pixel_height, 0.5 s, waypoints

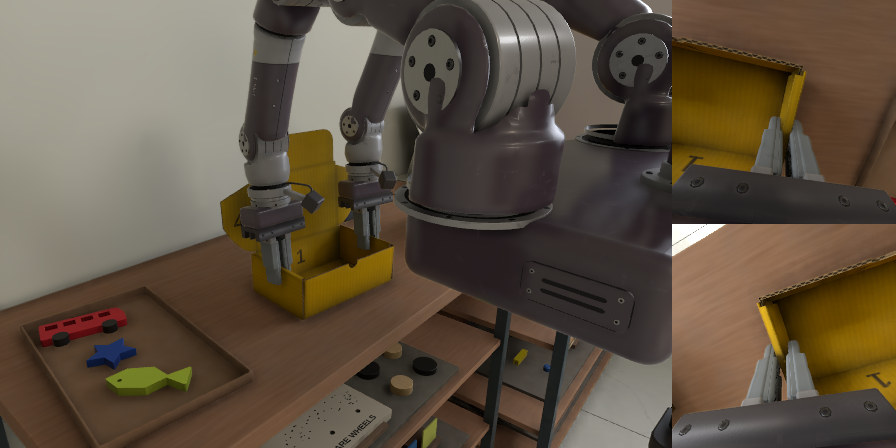R 62 366 910, 7 99 -10, -82 0 -58, 13. L -95 370 770, 8 99 -9, -71 -1 -70, 11. Base. Camera 428, 0 34 94, 100 0 0

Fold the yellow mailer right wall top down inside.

R367248046501502498498 L278278052499500499492 B500500500
